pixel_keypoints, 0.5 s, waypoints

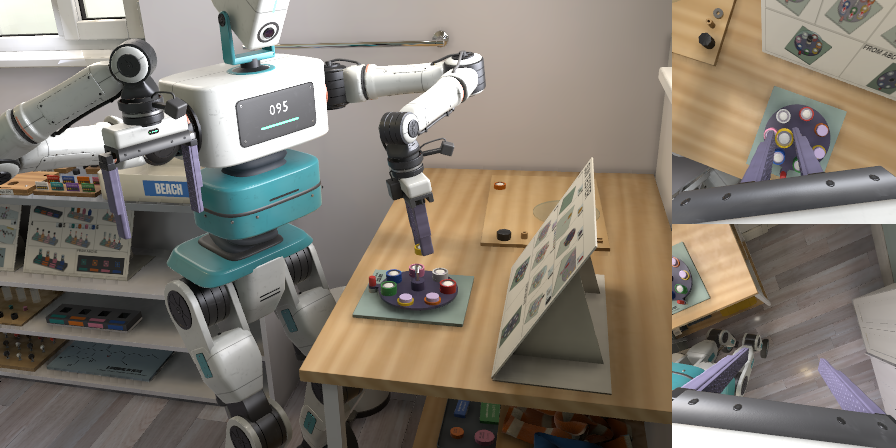R -291 -12 1201, 7 92 39, -72 32 -61, 128. L 181 43 1483, 23 87 43, 21 38 -90, 32. Base. Camera 748, -7 -92 -40

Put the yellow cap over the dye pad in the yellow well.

R314386500363468500286510500 L557496458572584460567569456 B500500500
